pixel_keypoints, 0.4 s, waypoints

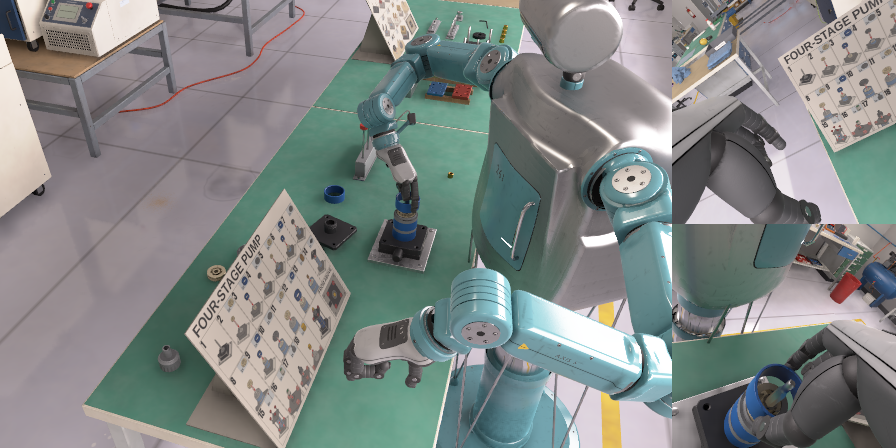R 171 -59 1438, 17 75 64, 30 59 -75, 33, tips 15 15 124, 15 82 125, 6 44 63. L 62 209 829, 2 70 72, 99 8 -10, 44, tips 15 -6 124, 15 -87 125, 6 -44 74. Base. Camera 1783, 0 -79 -62

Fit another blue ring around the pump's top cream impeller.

R565410507567464503572477511t501516497i501484498m500500501 L547651500565729500523721500t500500500i500500500m500500500
